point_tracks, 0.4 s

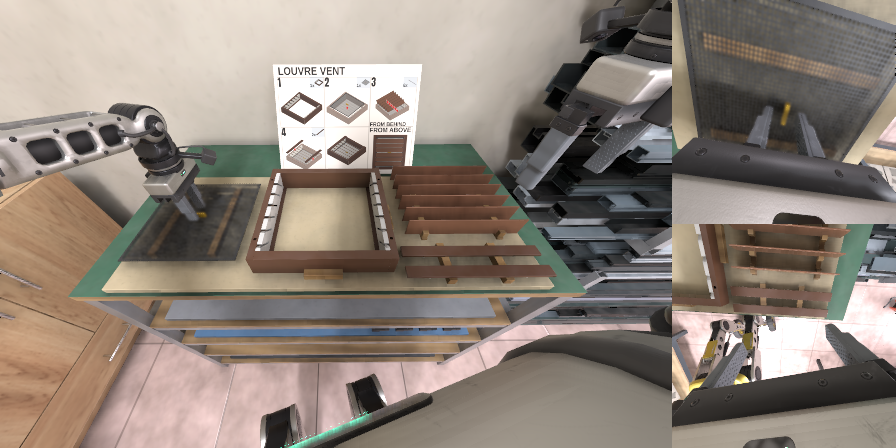R 301 -71 294, 0 66 75, 96 -22 20, 110. L -341 -35 544, 0 66 75, 1 75 -66, 32. Base. Head -17 49. Camera 441, 0 -66 -75
0: (665.9, 57.4, 0.204)
1: (525.5, 177.6, 0.281)
2: (600.5, 160.3, 0.307)
10: (166.9, 166.4, 0.454)
11: (190.3, 216.3, 0.527)
12: (199.0, 201.1, 0.562)
base: (0.000, 0.000, 0.000)
head: (-0.299, 0.849)

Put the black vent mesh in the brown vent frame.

10: (169.3, 170.5, 0.461)
11: (192.1, 219.1, 0.534)
12: (200.7, 203.9, 0.569)
